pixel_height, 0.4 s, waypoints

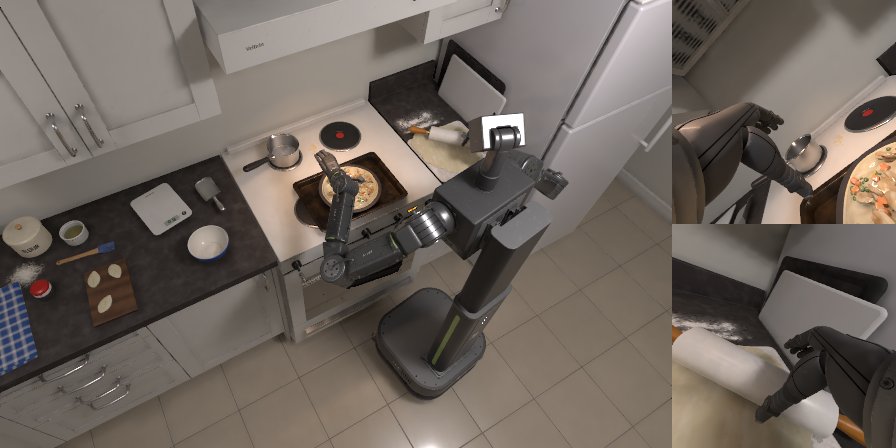R 568 1376 1446, -24 89 38, 28 -31 91, 81, tips 13 -10 103, 18 89 104, 3 90 105, -11 90 102, -24 88 86. L -26 1271 1164, -25 79 56, 33 62 -72, 81, tips 13 10 103, 18 -89 104, 3 -89 105, -11 -90 102, -24 -88 86. Base. Camera 1465, 0 82 58, 100 0 0

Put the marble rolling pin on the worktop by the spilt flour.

R464134079500500500500t500500500i500500500m500500500r500500500l500500500 L327164194 B500500500
